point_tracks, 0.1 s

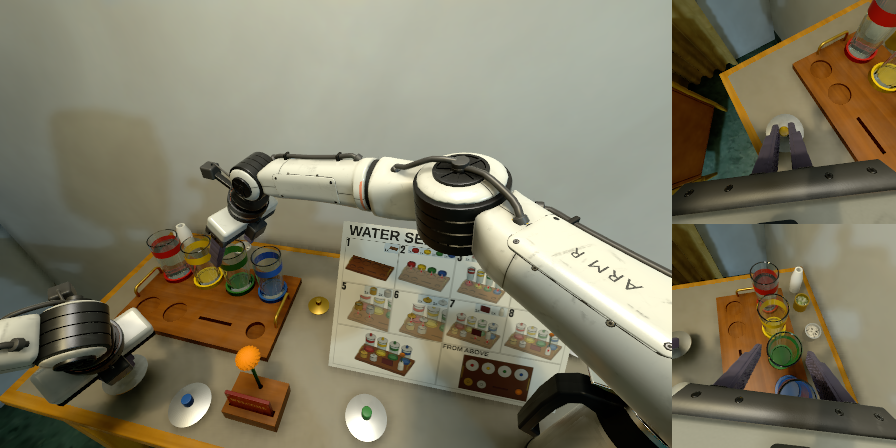R -232 56 641, -41 50 76, 57 -51 65, 82. L -394 262 517, -38 54 75, 57 -51 65, 16. Base. Head -14 38. Camera 589, 0 -79 -61
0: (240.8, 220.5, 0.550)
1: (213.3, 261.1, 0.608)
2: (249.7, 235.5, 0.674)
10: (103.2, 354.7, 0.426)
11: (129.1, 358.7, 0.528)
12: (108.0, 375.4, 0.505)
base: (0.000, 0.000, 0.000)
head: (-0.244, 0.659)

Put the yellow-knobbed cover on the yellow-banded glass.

0: (244.4, 212.2, 0.520)
1: (216.8, 257.5, 0.577)
2: (253.9, 230.5, 0.644)
10: (105.1, 320.2, 0.431)
11: (125.7, 334.1, 0.528)
12: (114.2, 342.5, 0.515)
